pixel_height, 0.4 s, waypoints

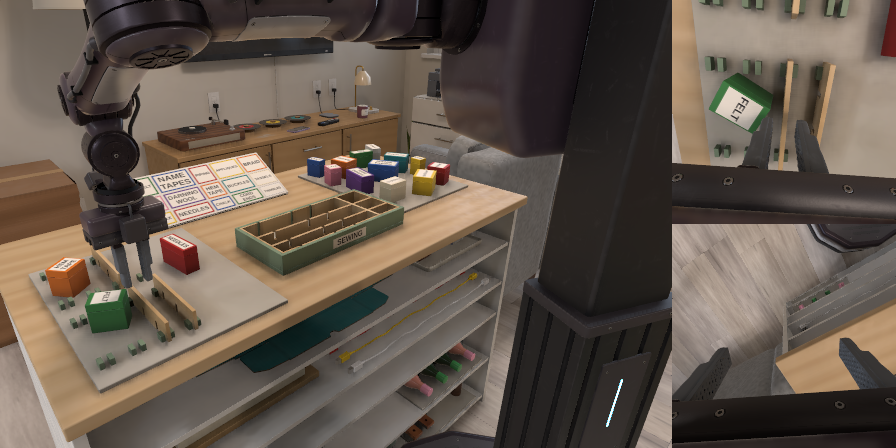R 552 299 1108, 0 100 0, -95 0 -31, 110. L -324 381 641, 0 100 0, 74 0 68, 22. Base. Camera 467, 0 41 91, 100 0 0

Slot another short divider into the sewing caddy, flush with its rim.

R559148168500500500500 L143282080 B500500500
